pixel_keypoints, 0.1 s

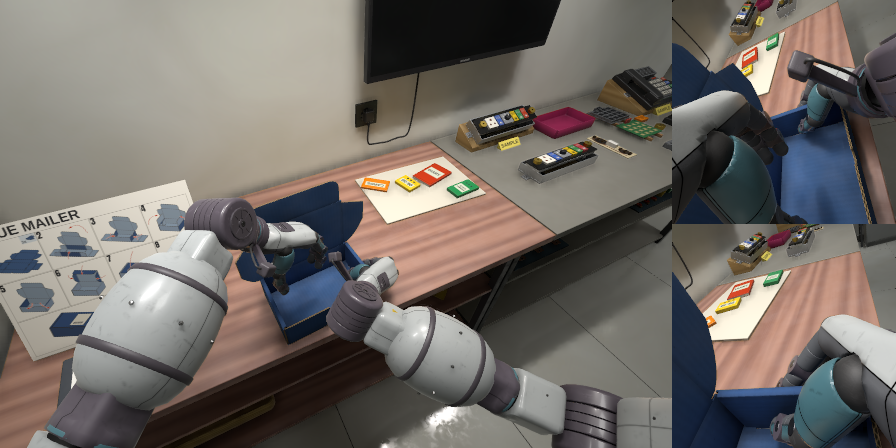R 65 113 839, -31 3 95, 92 -26 31, 5, tips 18 38 153, 29 62 154, 5 64 156. L -77 108 716, 4 72 69, -67 53 -52, 75, tips 21 -10 153, 30 -105 154, 6 -106 154. Base. Camera 697, -4 -72 -69

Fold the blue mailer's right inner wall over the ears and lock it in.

R545573504521566505527563502t503513497i500493497m500495498 L457515501447593499480552503t500500500i500500500m500501500 B500500500
